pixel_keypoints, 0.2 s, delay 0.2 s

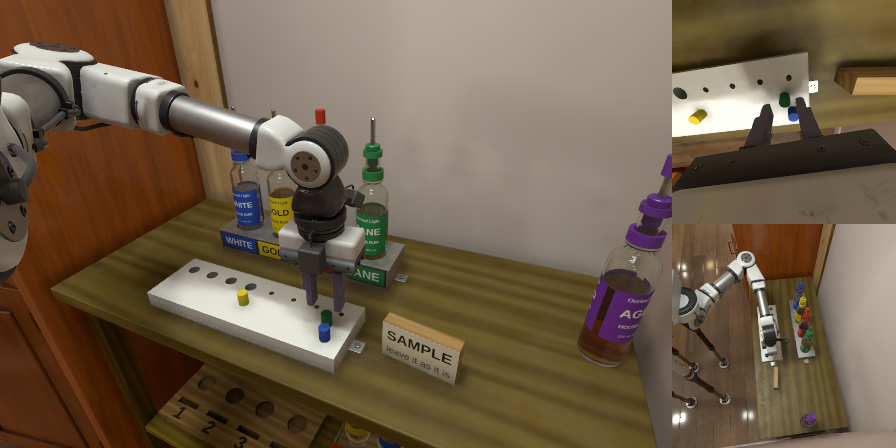R -16 113 583, 3 87 49, 93 15 -33, 33. Base. Camera 457, -4 -88 -48

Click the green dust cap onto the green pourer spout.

R485539528474630525506641525 B500500500
